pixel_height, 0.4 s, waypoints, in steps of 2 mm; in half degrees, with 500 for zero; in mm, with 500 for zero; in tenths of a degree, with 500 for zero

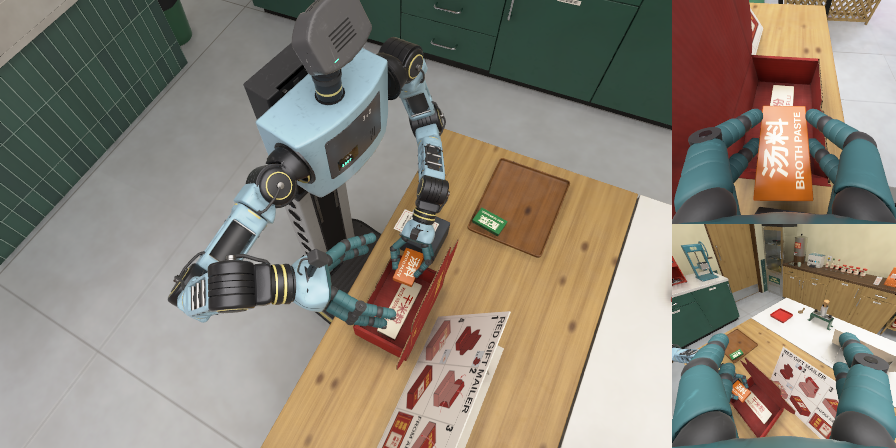R -16 683 275, 91 39 16, 18 -2 -98, 112, tips 19 -66 131, 19 66 131, -19 66 131, -19 -66 131. L 68 1164 500, -32 65 -69, -90 0 43, 43, tips 19 30 131, 19 -30 131, -19 -33 131, -19 33 131. Base. Camera 2088, -10 87 48, 99 11 0

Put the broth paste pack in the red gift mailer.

R373279702500500500500 L398301444500508500501t500500500i500500500m500528492r500472493 B500500500
